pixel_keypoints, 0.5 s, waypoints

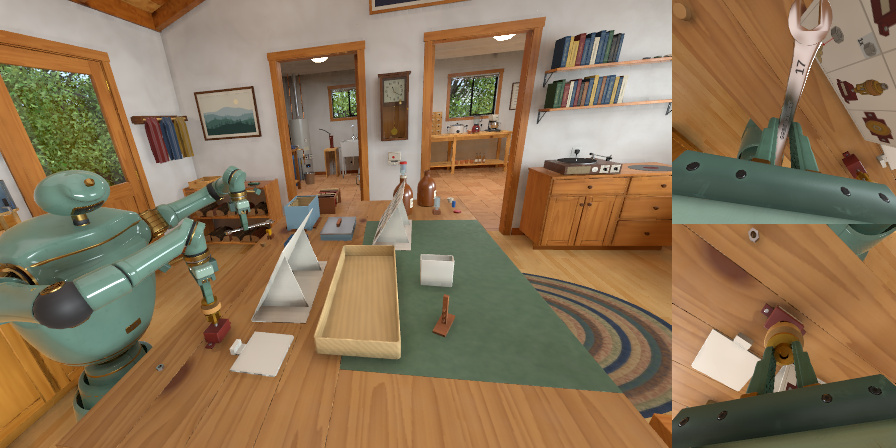R -390 221 854, 7 93 36, -63 -23 74, 22. L -383 10 1178, 8 93 36, 52 27 -81, 16. Base. Camera 630, -8 -93 -36

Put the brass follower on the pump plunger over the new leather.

R363559503373613513372608494 L403461500409503506408501494 B500500500
